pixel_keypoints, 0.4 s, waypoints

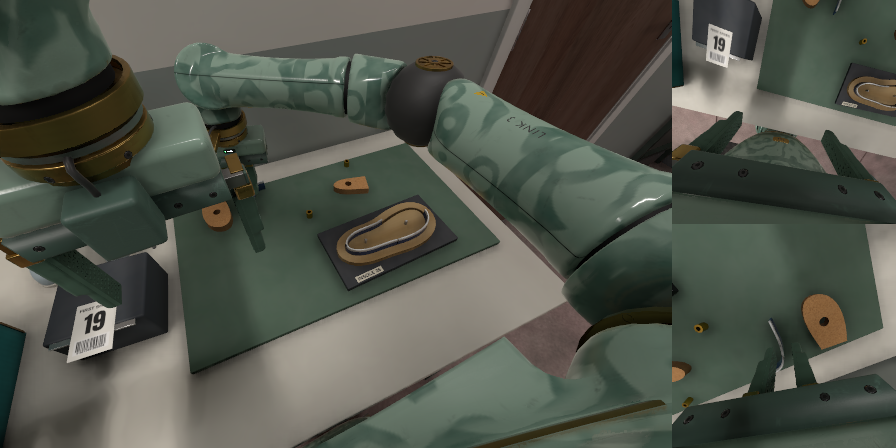R -175 -70 556, -1 61 79, -98 14 -12, 22. L -128 32 244, 0 62 79, 90 -34 27, 110. Camera 454, 0 -62 -79

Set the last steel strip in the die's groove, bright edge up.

R399377541426450533403453534 L256379500
